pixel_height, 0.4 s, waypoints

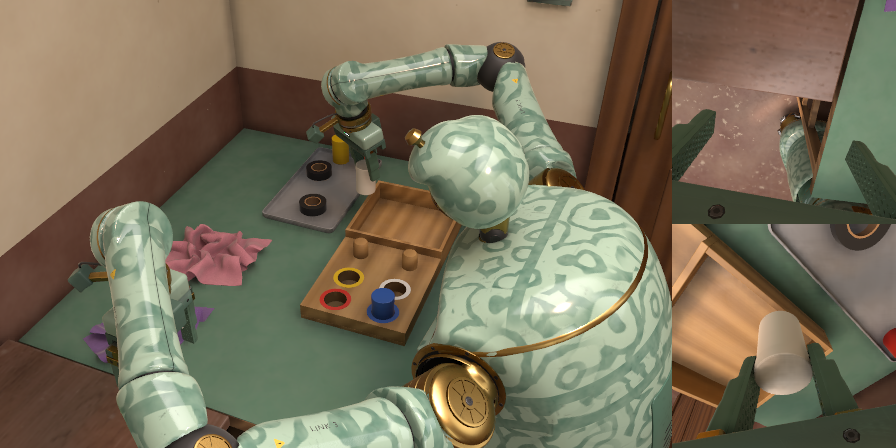R 42 818 1292, 18 97 15, -55 -2 83, 40. L -249 731 687, 0 100 0, 47 0 88, 110. Base. Camera 955, -2 59 80, 100 3 0

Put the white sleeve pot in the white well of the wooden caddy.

R384217135499502499490 L160362224500500500500 B500500500
